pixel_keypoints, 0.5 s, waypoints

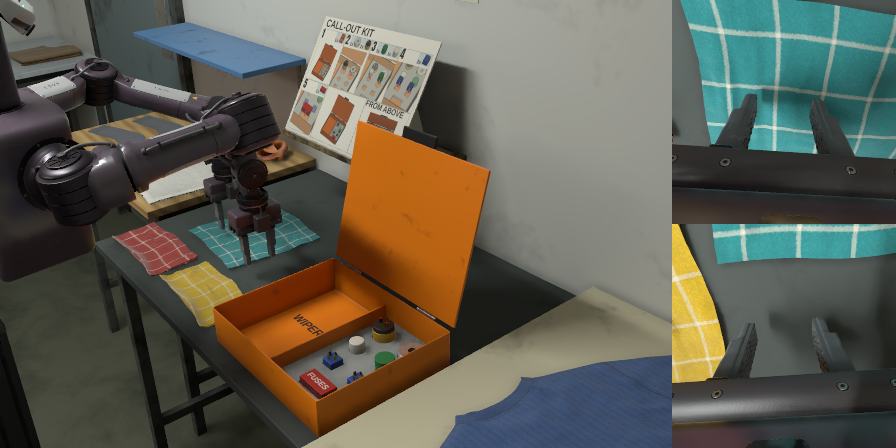R -174 69 1691, 6 89 45, 84 -29 46, 50. L -261 -9 1882, 5 89 45, 85 -27 45, 49. Base. Camera 1646, -6 -89 -45

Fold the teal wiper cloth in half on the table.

R427460544420535542446522542 L393420531411478530387489531 B500500500
